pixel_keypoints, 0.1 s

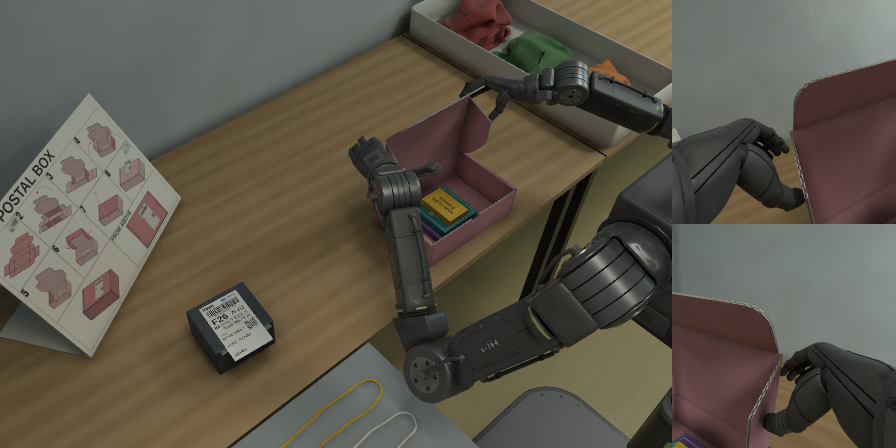R 288 -238 1408, -64 64 42, -62 -75 21, 49, tips 10 7 104, 17 68 105, 3 70 105, -11 72 102, -23 75 92. L 89 -124 1297, 18 7 98, 56 81 -16, 48, tips 10 -8 104, 17 -65 105, 3 -72 105, -11 -72 102, -23 -87 86. Base. Camera 1076, 1 -67 -74

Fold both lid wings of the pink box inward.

R669269513640350497620324498t503505500i500495500m500495500r500495500l500495500 L528389513558422504541387509t502496500i500505500m500505500r500505500l500500500
